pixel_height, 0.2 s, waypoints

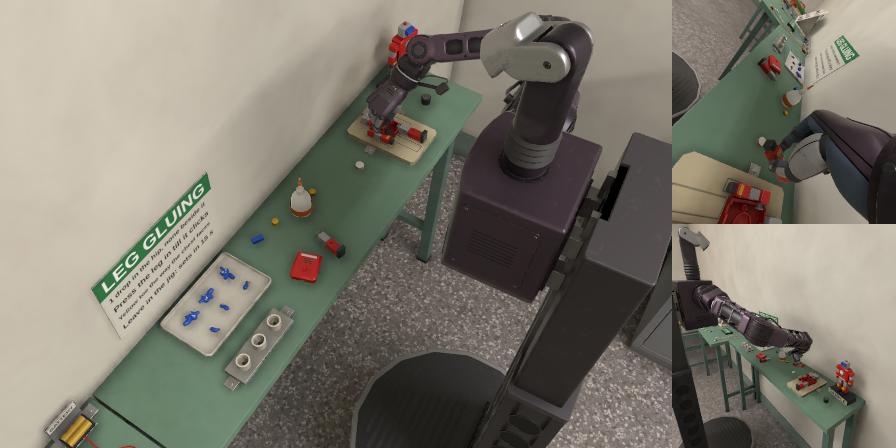R 105 1129 1079, -12 99 12, -73 0 -68, 5, tips 14 27 105, 14 50 105, 5 38 53, -9 36 47, -18 35 43. Base. Camera 1228, 0 81 58, 100 0 0

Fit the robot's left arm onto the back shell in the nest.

R389117088511487510495t502513496i501488496m500500500r500500500l500500500 B500500500
